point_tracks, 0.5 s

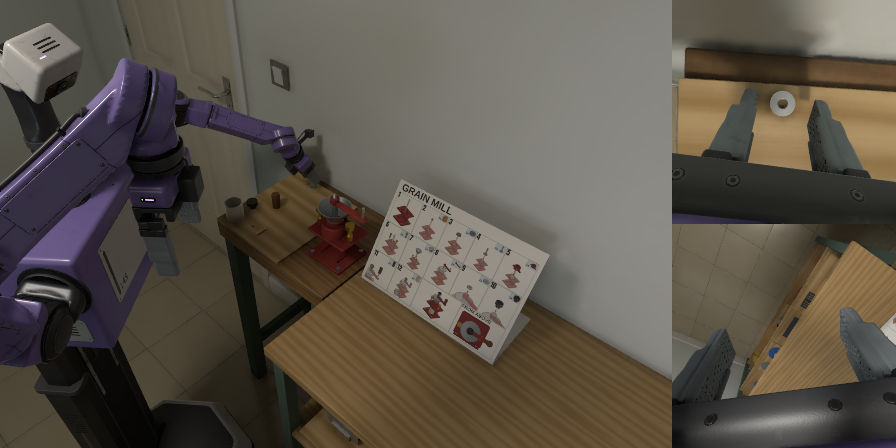R -214 21 714, 1 75 66, 7 -66 75, 94. L -84 -158 1755, 36 47 81, 65 50 -58, 46. Base. Camera 1085, -1 -75 -66
0: (157.9, 166.1, 0.635)
1: (165.2, 268.6, 0.671)
2: (189.7, 211.9, 0.757)
10: (294.8, 155.5, 1.658)
11: (316.0, 180.3, 1.736)
12: (303.8, 171.5, 1.774)
base: (0.000, 0.000, 0.000)

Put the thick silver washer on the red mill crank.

0: (158.5, 166.1, 0.636)
1: (165.7, 268.7, 0.672)
2: (190.1, 211.9, 0.757)
10: (298.7, 160.9, 1.683)
11: (319.5, 185.1, 1.761)
12: (307.4, 176.3, 1.799)
